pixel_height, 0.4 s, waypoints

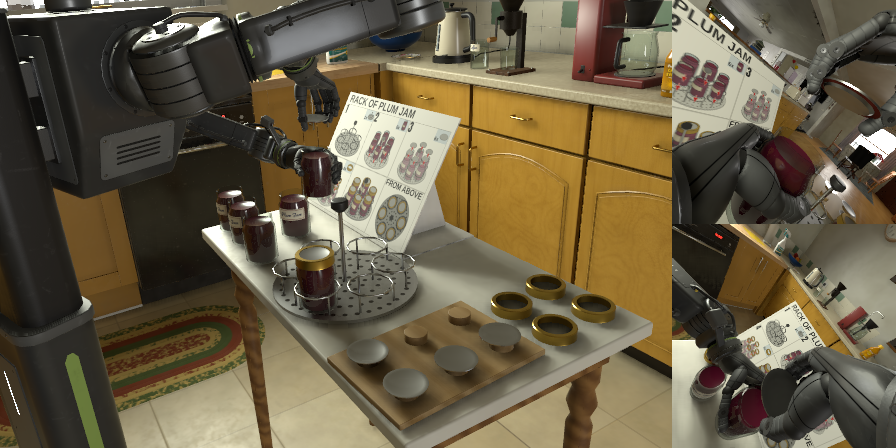R -63 256 1138, 0 100 1, 44 0 90, 52, tips 13 8 105, 17 72 105, 3 72 105, -11 67 103, -23 69 92. L -59 356 1128, 16 17 -97, -99 0 -16, 53, tips 13 -4 104, 17 -69 105, 3 -70 105, -12 -73 102, -23 -74 91. Base. Camera 532, -3 39 92, 100 7 0

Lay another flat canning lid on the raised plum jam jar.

R313139238499500500496t500502500i500497500m500501500r500500500l500500500 L318170176501500497485t501456490i500524495m501514496r501507499l503506501 B500500500
